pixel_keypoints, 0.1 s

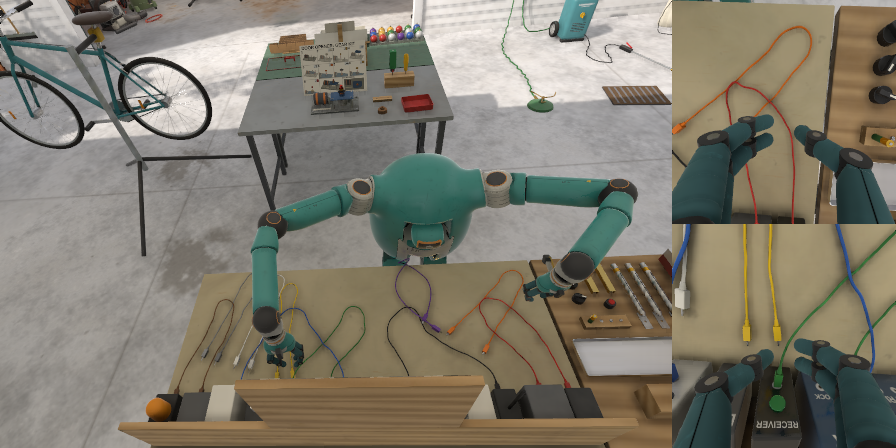R -144 426 1114, 17 73 66, 97 -24 1, 22, tips 0 -20 145, 12 19 146, -12 19 146. L 631 223 1128, 5 49 87, 100 -2 -4, 22, tips 0 20 145, 12 -19 146, -12 -19 146. Base. Camera 2038, -10 -67 -74

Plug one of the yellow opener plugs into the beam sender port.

R442676505t500500500i500501500m500500500 L717584500t500500500i500500500m500500500 B500500500
